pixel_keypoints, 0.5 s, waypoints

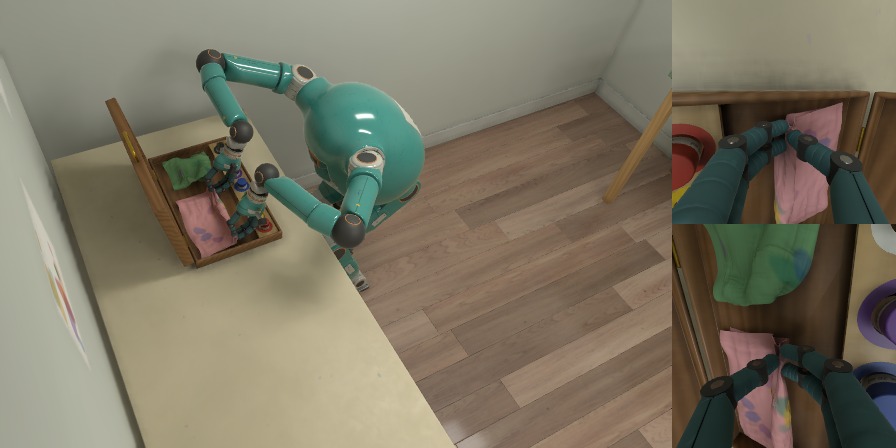R -394 -118 2000, -45 70 56, 76 -3 65, 1, tips 0 -14 145, 12 4 146, -12 4 146. L -302 26 1889, -44 71 55, -77 2 -63, 0, tips 0 11 146, 12 -3 147, -12 -3 147. Base. Camera 1554, 8 -62 -78

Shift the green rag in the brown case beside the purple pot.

R392404500374445497385445503t500494501i500514501m500515501 L416469500396511496408511504t500509499i500484499m500484499 B500500500
